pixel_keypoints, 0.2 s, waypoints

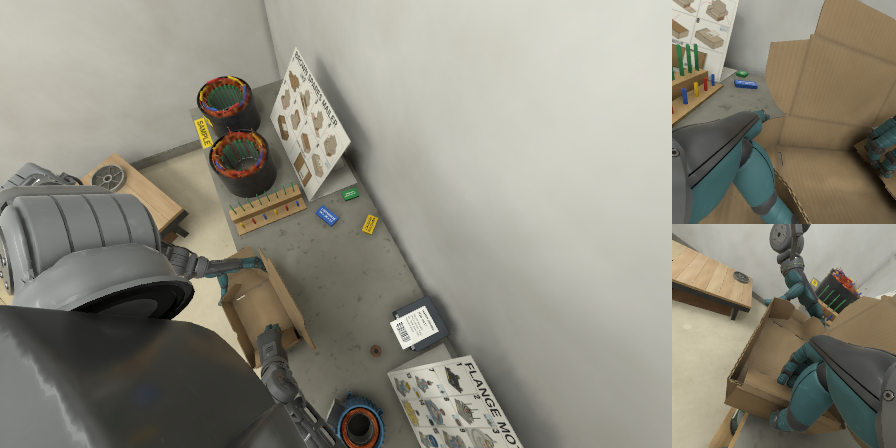R -178 351 813, 2 39 92, -40 -84 36, 37, tips 11 17 124, 21 66 124, 4 72 125, -12 70 121. L -277 201 886, 47 79 40, -77 59 -25, 96, tips 15 37 106, 21 -129 107, 4 -130 108, -13 -131 105. Base. Head 55 69. Camera 930, 0 -36 -93

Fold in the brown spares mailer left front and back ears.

R428682511440694511436672506t505525495i500496498m500493499r500498500 L392554499396615498429583495t505499501i501501502m500500500r500501500 B500500499
